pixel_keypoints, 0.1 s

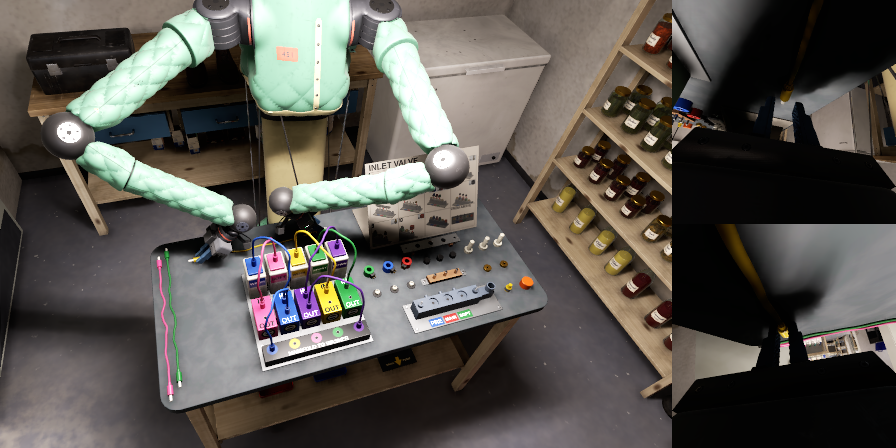R -439 108 1436, -72 60 34, 34 74 -59, 13. L -62 5 1533, 49 36 79, -40 -72 57, 26. Base. Camera 1210, 8 -65 -76

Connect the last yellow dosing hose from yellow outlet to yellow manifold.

R388515500364544498365552503 L462485507479498507484512507 B500500500
